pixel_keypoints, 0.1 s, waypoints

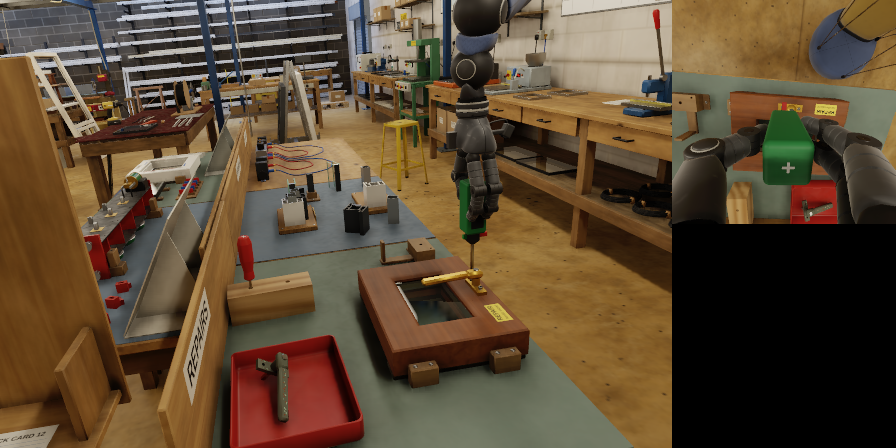R 274 -37 942, 10 94 33, 16 31 -94, 35, tips 0 -28 175, 15 30 178, -15 30 178. Base. Camera 494, -9 -93 -35

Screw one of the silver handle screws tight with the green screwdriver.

R635386503631470495639479510t500530488i500475492m500474491 B500500500
